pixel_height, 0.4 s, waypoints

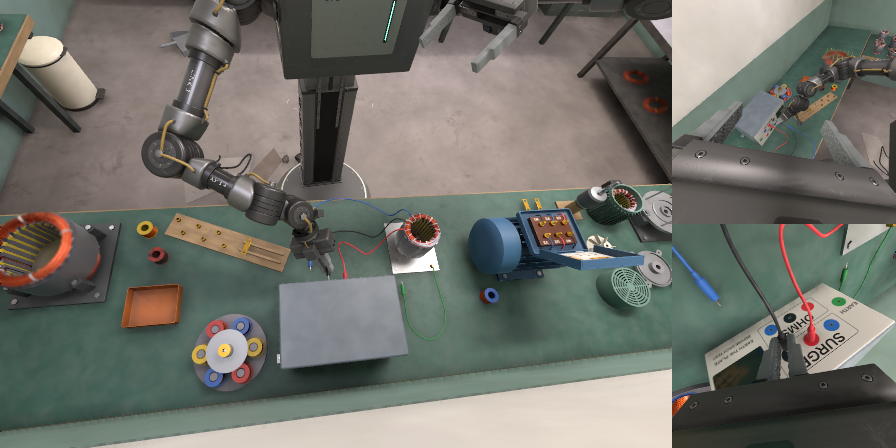R 47 829 234, 43 78 -45, 89 -44 9, 11. L 222 321 469, -65 50 -57, -49 29 82, 110. Base. Camera 946, 8 91 41, 100 -9 0

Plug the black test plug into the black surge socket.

R326271115500500500489 L451049625 B500500500
